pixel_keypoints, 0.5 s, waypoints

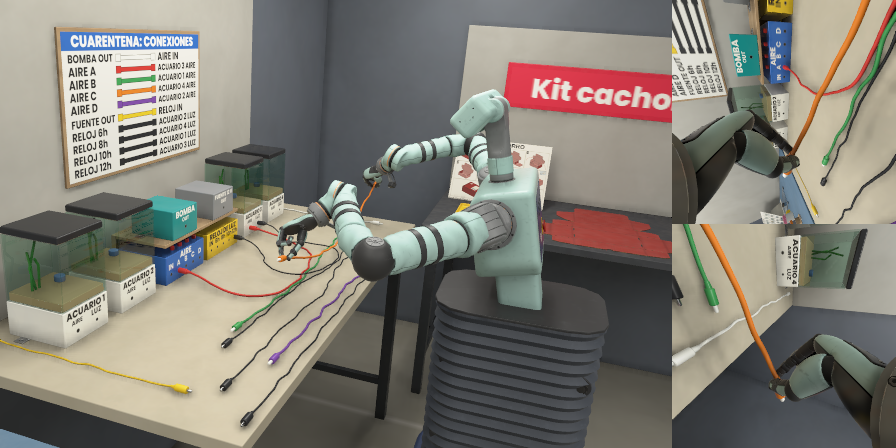R 138 -140 2249, 18 49 86, -95 -16 29, 0, tips 13 30 104, 14 47 105, 5 38 55. L -124 77 1511, -27 86 -42, 94 16 -29, 0, tips 13 -29 104, 14 -46 105, 5 -38 54. Base. Camera 1501, 7 -95 -30

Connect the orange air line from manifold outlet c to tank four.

R532412500539442500534440500t500505498i501495497m500500499 L464483499452547500445545500t500494499i501507498m500500500 B613486500
